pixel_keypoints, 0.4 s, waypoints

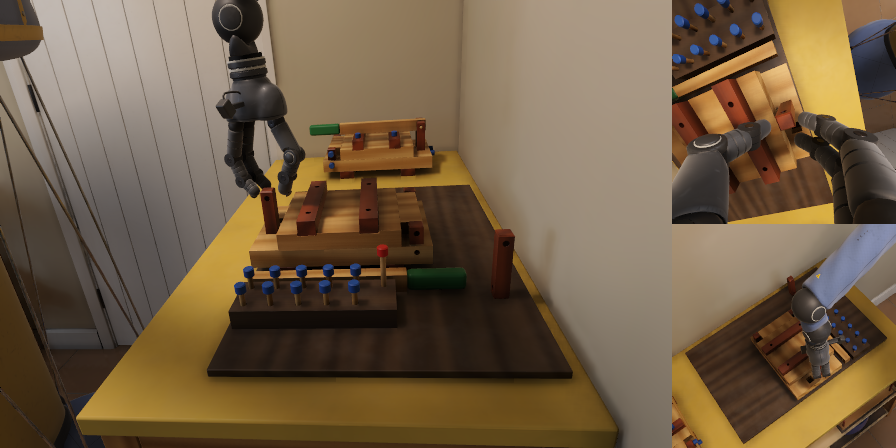R -114 -72 783, 13 92 37, -86 -8 50, 33, tips 0 -29 177, 15 28 179, -15 25 178. Base. Camera 394, -8 -91 -40

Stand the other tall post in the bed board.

R444294443473405445444405450t500500500i500500500m500502500 B500500500
